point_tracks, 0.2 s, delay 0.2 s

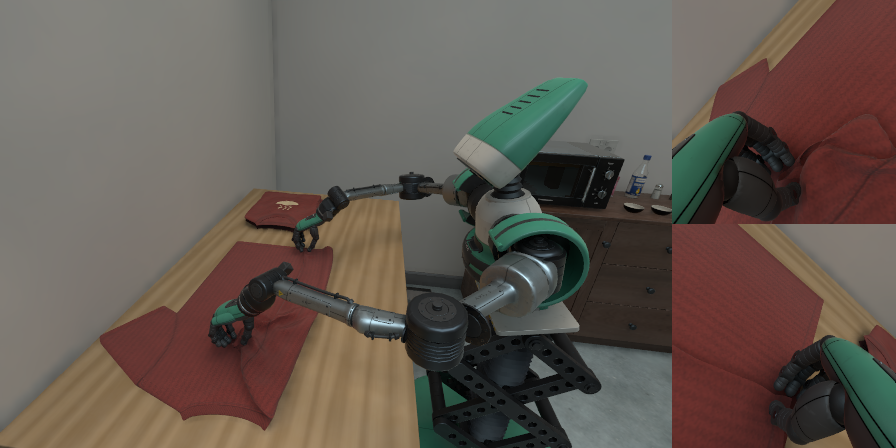R -105 87 1265, -4 91 42, -99 -9 10, 12, tips 16 36 122, 21 62 124, 4 65 125, -12 63 122, -28 65 109. L -232 270 850, -4 90 43, 92 19 -33, 19, tips 15 -31 124, 21 -64 125, 4 -66 125, -13 -64 122, -27 -66 109. Base. Camera 1434, 4 -91 -42
0: (305.4, 216.5, 1.215)
1: (309.7, 248.2, 1.264)
2: (300.7, 247.3, 1.267)
3: (0.016, 0.036, 0.122)
4: (0.021, 0.062, 0.124)
5: (0.004, 0.065, 0.125)
6: (-0.012, 0.063, 0.122)
7: (-0.028, 0.065, 0.109)
10: (232.4, 295.6, 0.799)
11: (243.8, 339.5, 0.844)
12: (230.0, 334.5, 0.857)
13: (0.015, -0.031, 0.124)
14: (0.021, -0.064, 0.125)
15: (0.004, -0.066, 0.125)
16: (-0.013, -0.064, 0.122)
17: (-0.027, -0.066, 0.109)
base: (0.000, 0.000, 0.000)

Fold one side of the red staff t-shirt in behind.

0: (306.7, 216.7, 1.215)
1: (310.7, 248.4, 1.264)
2: (302.3, 247.5, 1.267)
3: (0.016, 0.040, 0.122)
4: (0.021, 0.058, 0.124)
5: (0.004, 0.060, 0.125)
6: (-0.012, 0.057, 0.122)
7: (-0.027, 0.060, 0.109)
10: (234.0, 296.4, 0.796)
11: (243.3, 339.6, 0.843)
12: (233.4, 336.1, 0.852)
13: (0.016, -0.039, 0.123)
14: (0.021, -0.057, 0.124)
15: (0.004, -0.060, 0.125)
16: (-0.013, -0.058, 0.122)
17: (-0.028, -0.060, 0.109)
